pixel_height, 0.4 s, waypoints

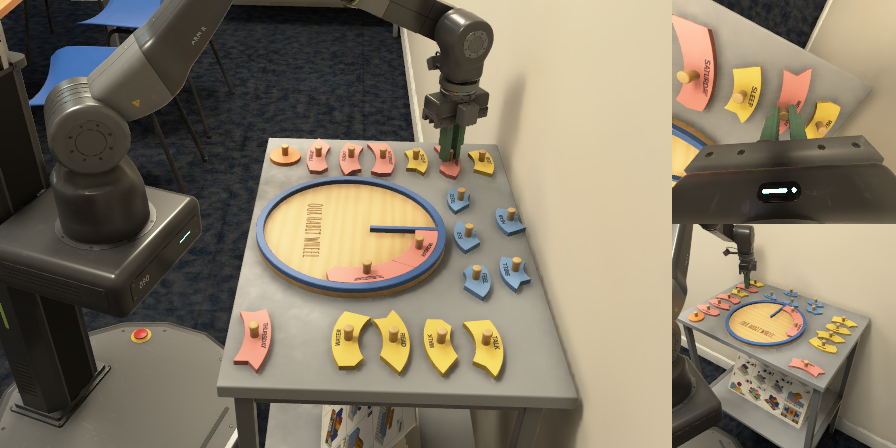R 224 657 1143, 0 100 0, 89 0 47, 12. Camera 681, 1 59 81, 100 -2 0

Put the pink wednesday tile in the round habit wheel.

R451132066500501500496
